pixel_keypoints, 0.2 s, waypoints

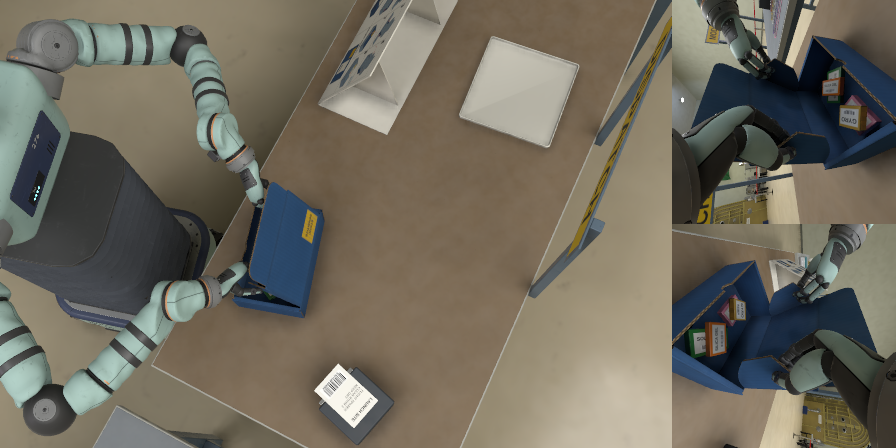R -159 132 1514, 63 42 65, 46 -88 12, 0, tips 12 35 102, 17 46 104, 4 48 103. L -122 -53 1570, 67 24 70, -10 -91 41, 0, tips 13 -35 102, 17 -46 104, 4 -48 103. Base. Camera 2422, -6 -30 -95

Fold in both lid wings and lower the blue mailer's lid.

R363570541411603525415591524t502511497i500493497m500499500 L386444542435461525434472524t502489496i500507498m500502500 B500499500
